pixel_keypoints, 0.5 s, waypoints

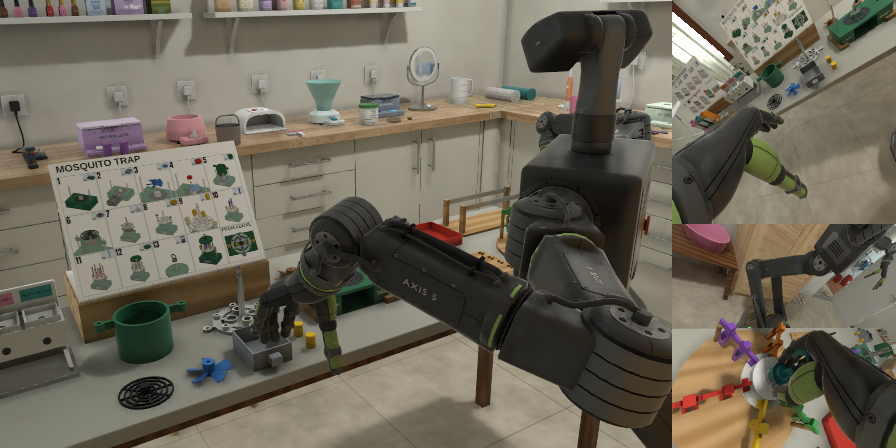R 601 -58 1689, 3 94 33, -21 33 -92, 30, tips 15 24 124, 21 70 126, 4 69 126, -13 66 122, -28 69 110. L -39 165 823, 3 94 33, 64 24 -73, 96, tips 15 12 123, 21 -106 124, 4 -106 125, -13 -107 122, -28 -104 102. Base. Camera 646, -2 -94 -33

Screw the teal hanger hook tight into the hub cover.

R720403500716465495717470505t502523494i500489497m500493497r500499500l501498500 L466559500498708500445658500 B500500500
